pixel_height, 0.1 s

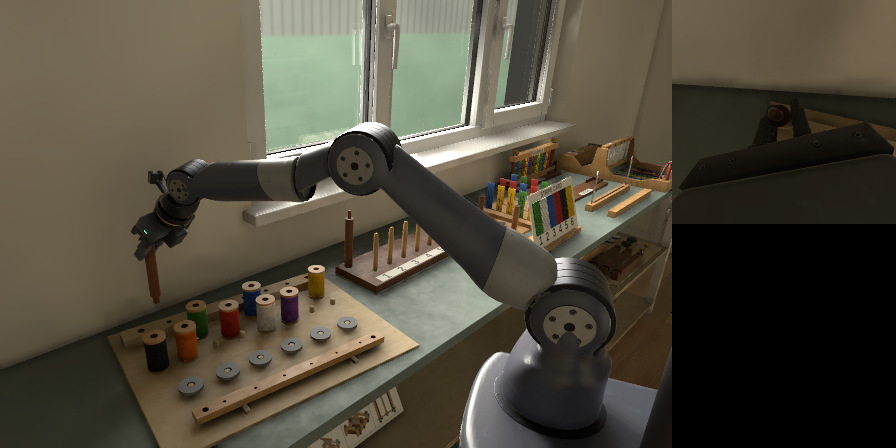R -387 444 923, -58 76 30, 45 0 89, 21. Base. Camera 649, 0 38 92, 100 -1 0

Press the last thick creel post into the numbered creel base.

R168233231499506500479 B500500500
